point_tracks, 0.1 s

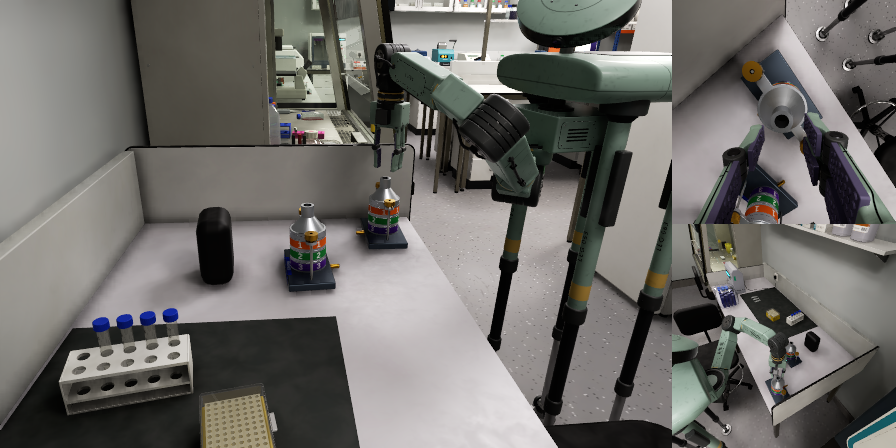R 129 -158 1199, -1 92 38, 85 21 -48, 40. Base. Camera 1312, 1 -93 -38
0: (388.7, 112.4, 1.154)
1: (375.4, 158.8, 1.214)
2: (396.9, 162.3, 1.185)
base: (0.000, 0.000, 0.000)

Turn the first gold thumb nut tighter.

0: (391.0, 116.8, 1.131)
1: (375.9, 165.1, 1.179)
2: (400.3, 166.2, 1.174)
